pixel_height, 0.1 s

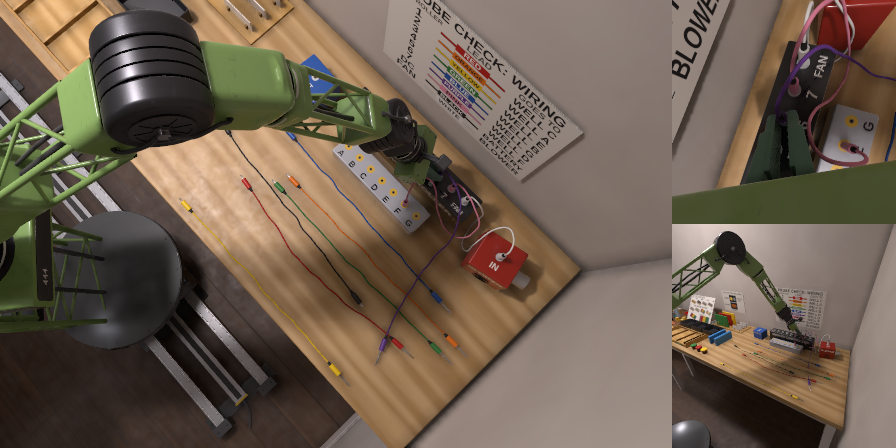R 198 1094 294, 57 81 -17, -29 0 -96, 11. Camera 1188, -3 99 17, 100 3 0

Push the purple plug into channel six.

R438174095500500500513
